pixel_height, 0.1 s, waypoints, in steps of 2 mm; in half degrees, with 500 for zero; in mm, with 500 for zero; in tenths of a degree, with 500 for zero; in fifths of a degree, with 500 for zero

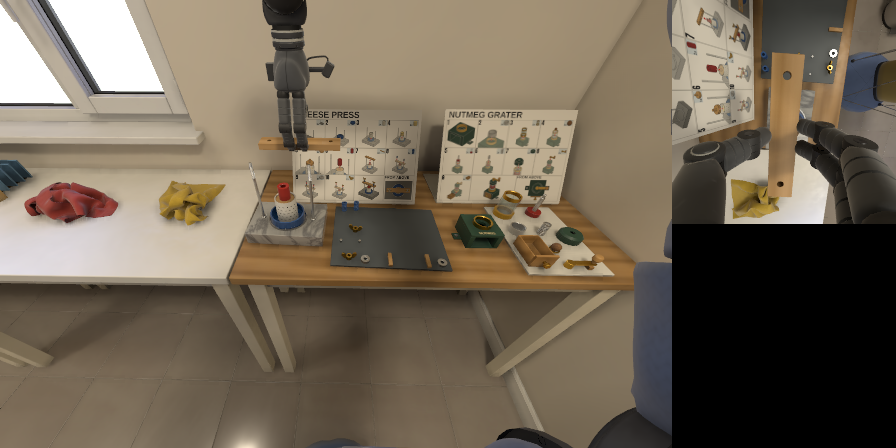R -89 246 573, 0 100 1, -4 1 -100, 30, tips 0 -28 176, 15 25 178, -15 25 178. Base. Head -6 42. Camera 1349, 0 68 74, 100 0 0

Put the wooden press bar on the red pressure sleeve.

R274144551499495500485t500519493i500485494m500485494 B500501500 E502497
